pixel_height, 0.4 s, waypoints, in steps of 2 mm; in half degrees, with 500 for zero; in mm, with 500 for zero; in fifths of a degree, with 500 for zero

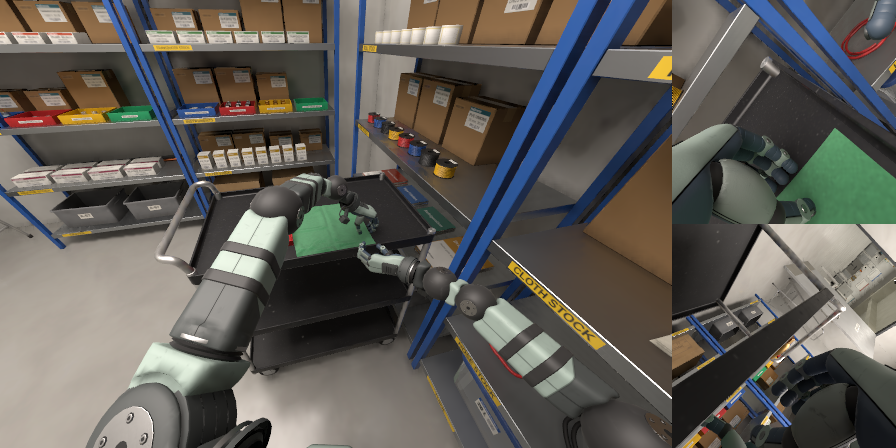R 101 454 447, -18 14 97, -98 10 -19, 30, tips 13 18 104, 18 60 105, 3 60 105, -10 61 102. L 100 496 574, 3 100 2, -97 3 -24, 25, tips 12 -21 104, 18 -58 105, 4 -58 105, -11 -58 102. Head 32 39. Camera 1359, 0 63 78, 100 0 0

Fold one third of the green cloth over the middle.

R371248452500500500499t500500500i500499500m500500500r500500500 L365230430500500500489t500495500i500506500m500506500r500506500
